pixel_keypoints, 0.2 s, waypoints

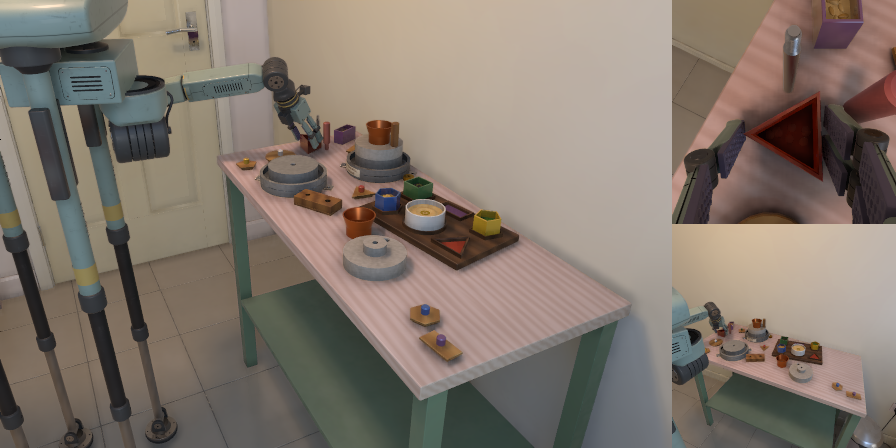R -88 -259 1746, 30 57 76, 80 28 -53, 63. Base. Camera 650, 0 -88 -48

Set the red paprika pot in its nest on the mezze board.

R456327500461365498479373502 B500500500
